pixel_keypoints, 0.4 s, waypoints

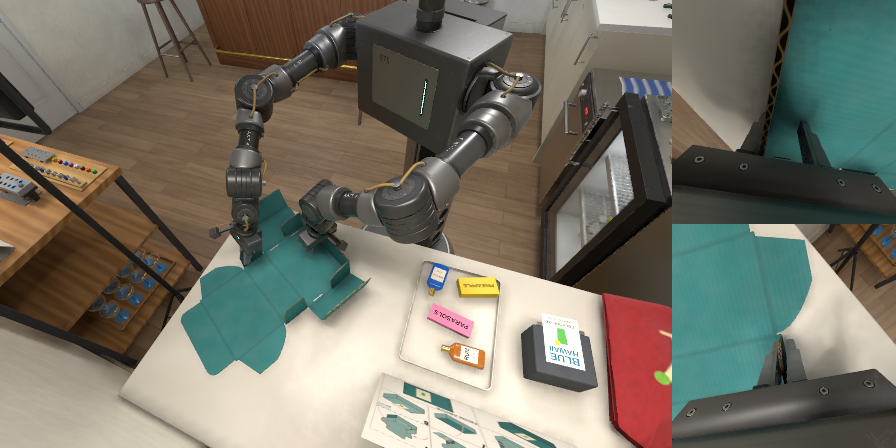R -280 107 970, -19 74 64, -64 -59 49, 8. L -63 68 998, -10 43 90, -76 54 -35, 40. Base. Camera 852, -8 -59 -80

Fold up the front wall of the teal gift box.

R423496519413546493410541488 L480510507473539509486526504 B500500500
